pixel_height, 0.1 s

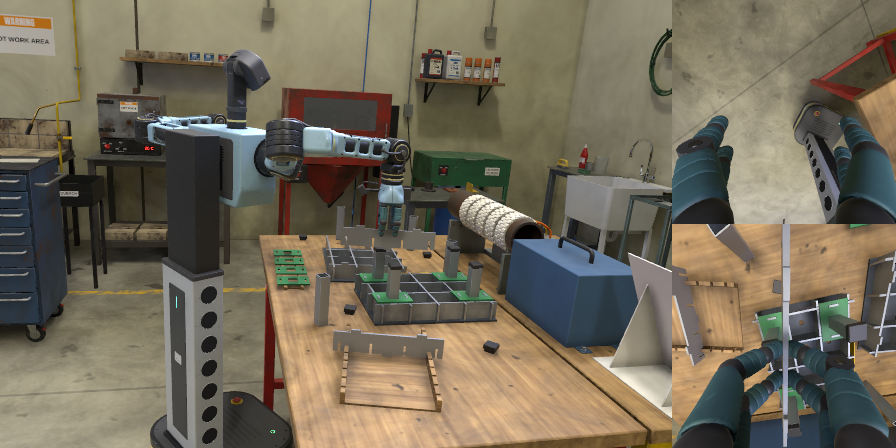R 164 375 1388, 0 100 0, 1 0 100, 0, tips 19 -6 130, 19 8 131, -19 8 131, -19 -6 130. L -490 386 2216, 0 100 0, 92 0 -40, 112, tips 19 66 131, 19 -66 131, -19 -66 131, -19 66 131. Base. Camera 619, 1 25 97, 100 -6 0

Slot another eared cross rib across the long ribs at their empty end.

R384223245502498500500t500527482i500462470m500462469r500535471 L215173233500500500500 B500500500
